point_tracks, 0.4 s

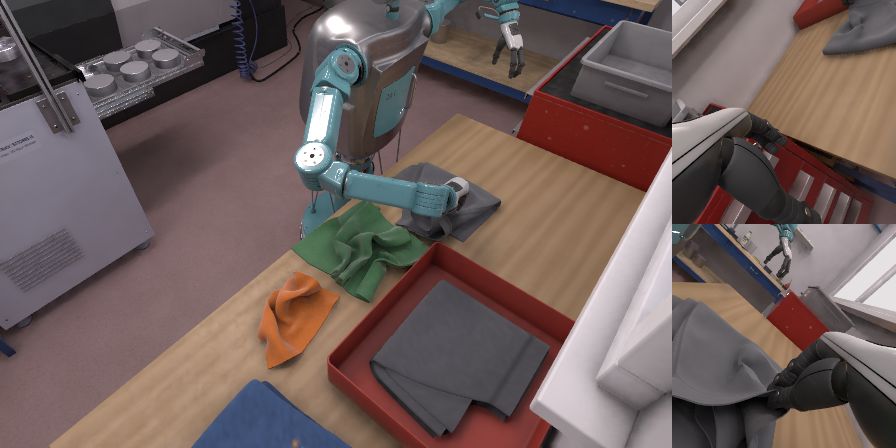R 312 -48 1106, 25 45 85, 68 -71 18, 0, tips 15 42 126, 23 51 126, 5 50 127. L 570 -532 1420, -1 67 74, -36 -69 63, 83, tips 15 3 125, 21 -96 126, 4 -96 125. Base. Camera 867, 0 -68 -74
0: (452.4, 180.2, 1.003)
1: (450.5, 207.5, 1.104)
2: (455.2, 202.1, 1.108)
3: (0.015, 0.042, 0.126)
4: (0.023, 0.051, 0.126)
5: (0.005, 0.050, 0.127)
10: (514.1, 30.6, 1.331)
11: (493.6, 59.6, 1.452)
12: (512.2, 73.5, 1.387)
13: (0.015, 0.003, 0.125)
14: (0.021, -0.096, 0.126)
15: (0.004, -0.096, 0.125)
base: (0.000, 0.000, 0.000)

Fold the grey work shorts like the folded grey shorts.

0: (444.5, 190.2, 0.997)
1: (445.0, 215.6, 1.098)
2: (450.0, 210.1, 1.101)
3: (0.019, 0.076, 0.109)
4: (0.018, 0.028, 0.114)
5: (0.005, 0.036, 0.119)
10: (514.1, 30.6, 1.331)
11: (493.7, 59.7, 1.452)
12: (512.2, 73.5, 1.388)
